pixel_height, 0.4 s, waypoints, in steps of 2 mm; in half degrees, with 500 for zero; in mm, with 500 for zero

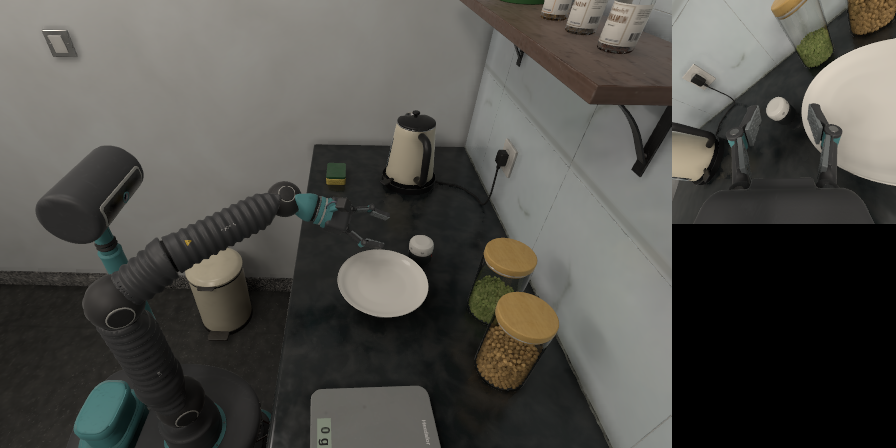R 107 571 677, 94 35 -4, -23 53 -82, 61. Camera 1593, 0 63 77, 100 -1 0

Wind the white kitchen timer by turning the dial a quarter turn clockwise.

R404227499459486499516
